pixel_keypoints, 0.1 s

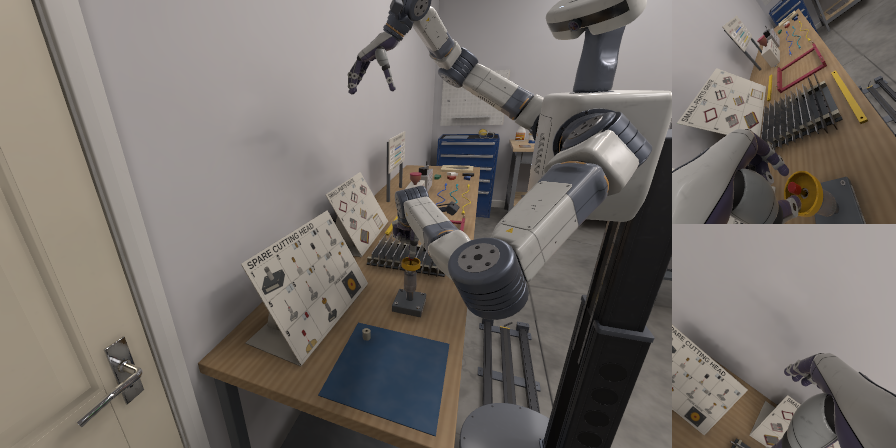R 100 -381 899, 5 93 37, -93 -9 37, 96, tips 15 -12 123, 21 106 124, 4 106 125, -13 107 122, -28 104 102. L 225 79 953, 6 91 41, -11 42 -90, 14, tips 15 -26 124, 15 -68 126, 6 -44 74, -10 -40 66, -21 -40 59. Camera 630, -5 -93 -37

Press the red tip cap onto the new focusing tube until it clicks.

R534224499555294500515298499 L575469481575533469572520492t500514500i500486500m500500500r500500500l500500500
